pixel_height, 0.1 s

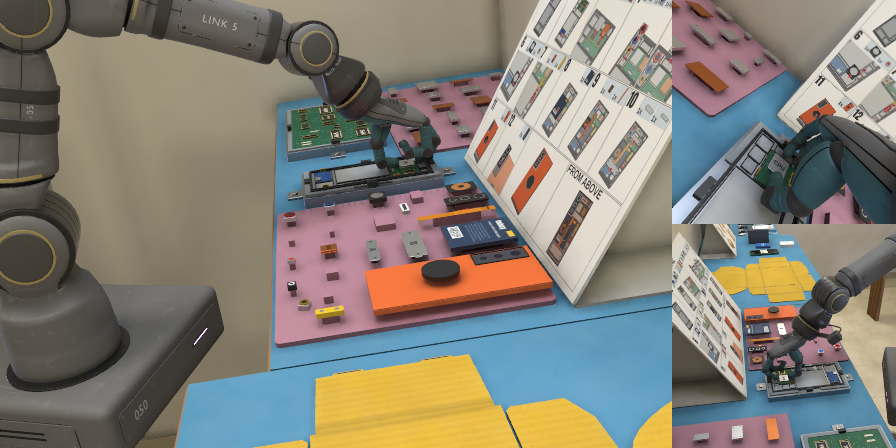R 50 333 944, 1 99 14, 100 -2 7, 12, tips 15 22 91, 14 56 92, 6 37 62. Base. Camera 352, -6 39 92, 99 14 0

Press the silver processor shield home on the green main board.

R407163022496500498499t500499500i500500500m500500500 B500500500
